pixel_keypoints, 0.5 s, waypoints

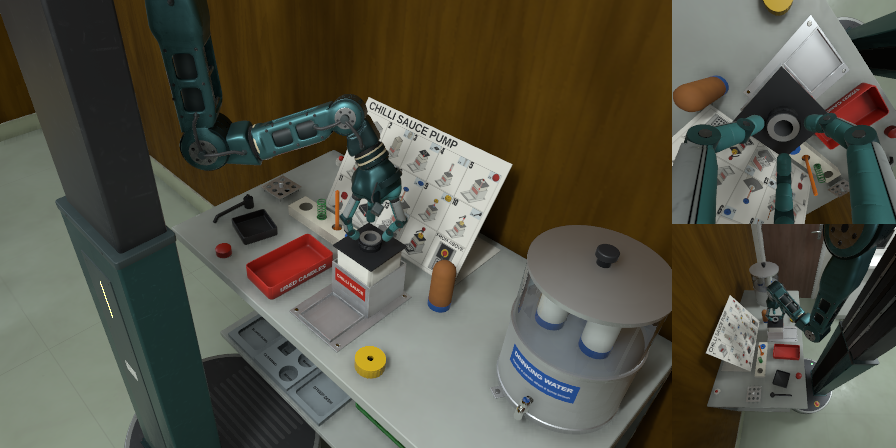R 70 7 1139, -4 76 65, -84 -38 38, 53, tips 0 -35 152, 30 17 153, -30 17 153. Base. Camera 907, 1 -78 -62

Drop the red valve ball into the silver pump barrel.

R521401536529477541508467529t500510500i490494500m510494500 B500500500
